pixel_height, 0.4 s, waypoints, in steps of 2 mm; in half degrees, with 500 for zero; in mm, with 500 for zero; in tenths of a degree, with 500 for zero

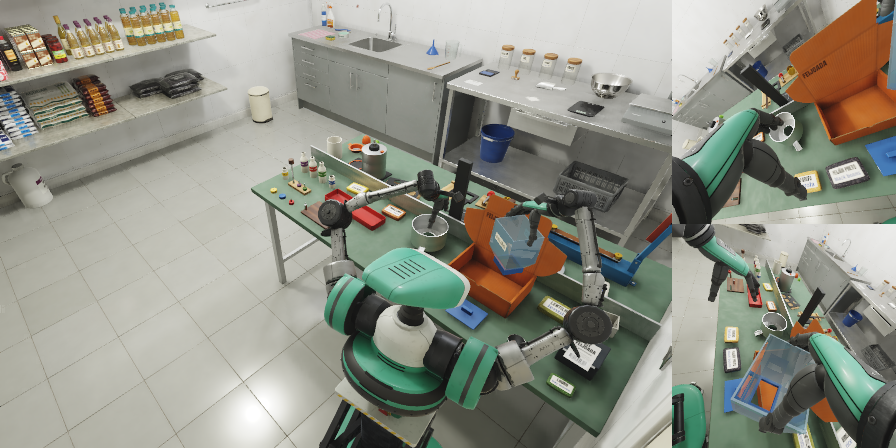R 553 831 961, -28 96 -5, -16 0 99, 96, tips 16 -20 119, 21 113 121, 4 111 123, -12 113 117, -28 113 96. L 331 882 1103, 0 100 0, -59 0 -81, 96, tips 15 12 123, 21 -106 124, 4 -106 125, -13 -107 122, -28 -104 102. Base. Camera 2076, -2 63 77, 100 3 0

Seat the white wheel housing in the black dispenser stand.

R517228624500502500500t498516504i499485505m501491501r500501500l500498502 L437216597
